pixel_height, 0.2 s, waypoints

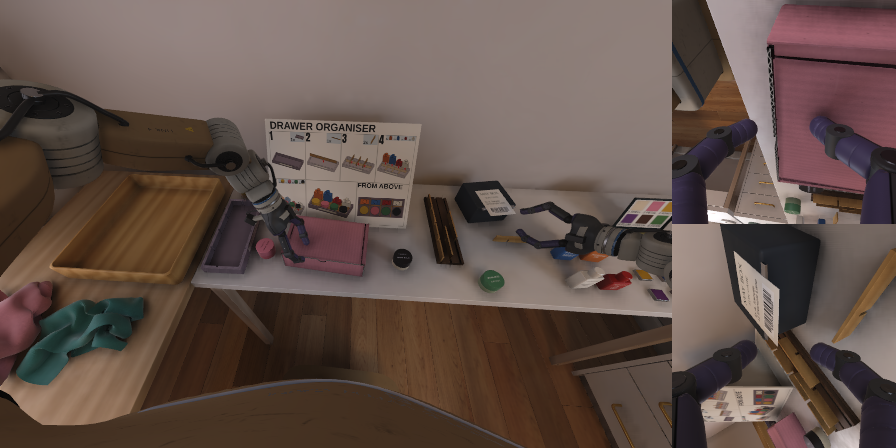R 500 513 404, -45 52 72, 7 83 -56, 40, tips 0 -29 146, 0 28 147. L -85 529 332, 39 90 -19, 12 16 98, 40, tips 0 28 146, 0 -28 146. Base. Head 6 52. Camera 614, 0 79 61, 100 0 0

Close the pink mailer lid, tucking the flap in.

R523221101i500500500 L301241105501501500501t500500500i500500500 B500500500 E499500
